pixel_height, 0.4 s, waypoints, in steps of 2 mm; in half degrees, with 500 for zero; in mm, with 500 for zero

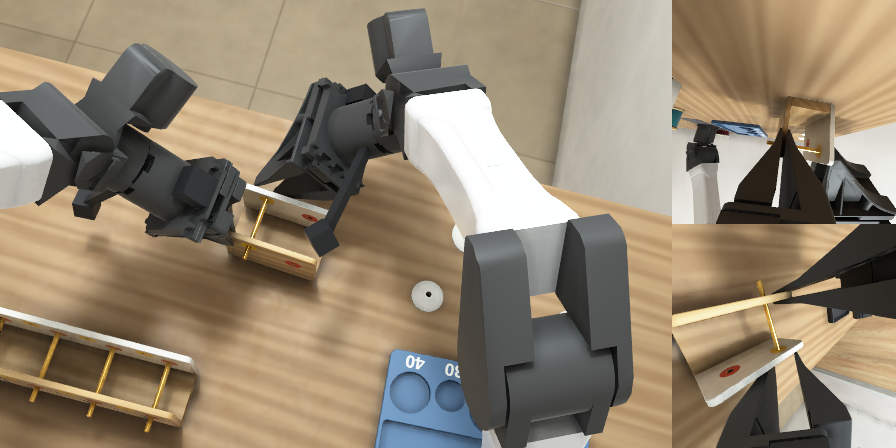R -19 739 324, -71 70 12, -67 -71 23, 24. L -67 752 271, 70 68 -20, 31 -4 95, 5. Camera 1603, 6 93 36, 100 -6 0

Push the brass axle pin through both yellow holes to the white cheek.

R274179432504504504476 L223236426500500500495
